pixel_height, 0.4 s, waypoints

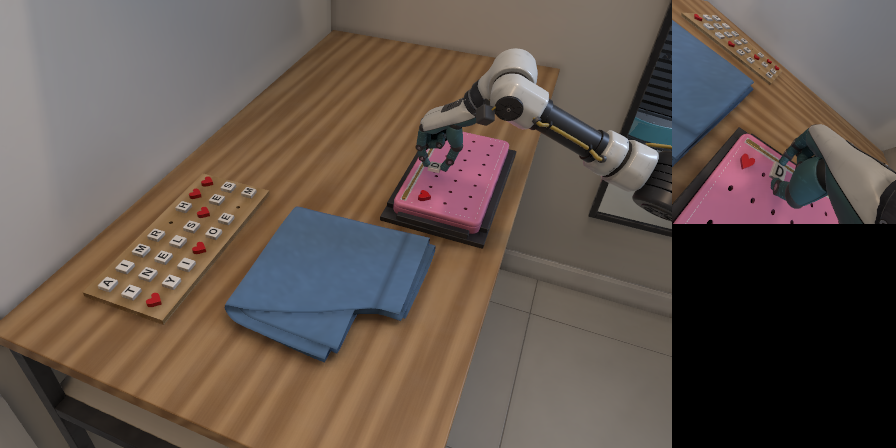R 193 612 897, -1 100 0, -91 -1 41, 11, tips 15 28 124, 15 63 125, 7 45 63, -10 43 56, -22 42 51. Base. Camera 710, 0 65 76, 100 0 0

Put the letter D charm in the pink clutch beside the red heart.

R431174072499500502489t501508498i501493498m500500500r500500500l501500500 B500500500
